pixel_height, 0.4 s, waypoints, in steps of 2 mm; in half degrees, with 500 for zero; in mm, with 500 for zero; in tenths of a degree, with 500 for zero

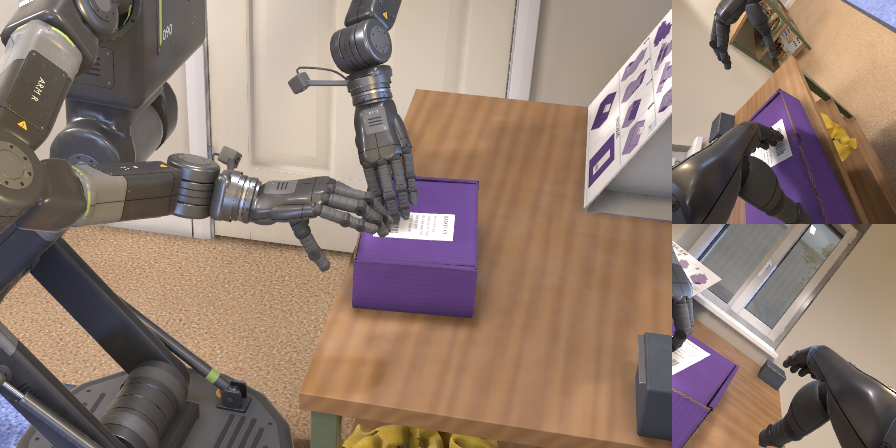R 38 752 1243, 68 73 -8, 73 -68 -9, 91, tips 15 -6 124, 21 100 126, 4 99 126, -13 100 121, -28 99 105. L 89 806 1472, 24 96 11, -6 -10 99, 96, tips 15 12 123, 21 -106 124, 4 -105 125, -12 -107 122, -28 -103 103. Base. Camera 1662, 1 50 86, 100 -2 0

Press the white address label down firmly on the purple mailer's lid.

R358249456500500506499t500500500i500500500m500500500l500499500 L382196425501500500500t500499501i500500500m501498500l500500500 B500500500
